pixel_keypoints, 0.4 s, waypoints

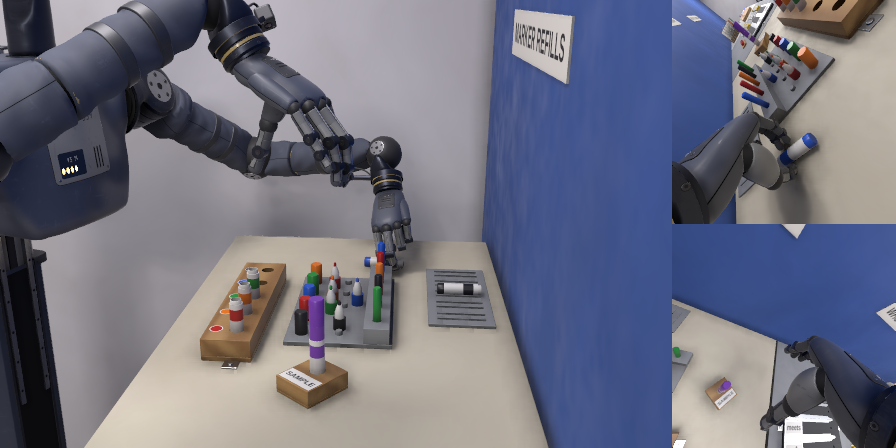R -44 -66 841, 1 95 31, 92 12 -38, 96, tips 15 -12 123, 21 106 124, 4 106 125, -13 107 122, -28 104 102. L 110 73 1411, 22 94 26, 16 -30 94, 31, tips 15 -24 124, 23 -72 125, 6 -69 126, -10 -40 64, -22 -40 57. Base. Camera 517, -1 -95 -31

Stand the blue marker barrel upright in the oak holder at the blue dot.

R460262500 L546467498556547500553560500t500500500i501501500m500500500r500500501l501501502 B500500500
